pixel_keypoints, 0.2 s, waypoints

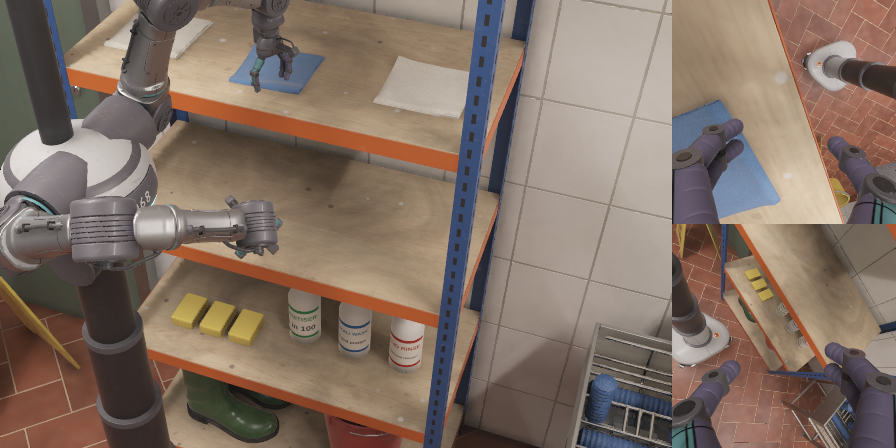R -126 22 1450, -6 12 99, 70 -70 13, 54, tips 0 -34 96, 8 31 97, -8 31 97. L -122 -271 1681, -1 75 66, -71 46 -53, 54, tips 0 34 96, 8 -31 97, -8 -31 97. Camera 2342, 1 -75 -66

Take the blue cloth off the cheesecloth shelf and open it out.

R414553514406551517434518508t500506500i500489500m500489500 L423186514413278518438263510t500494500i500511500m500511500
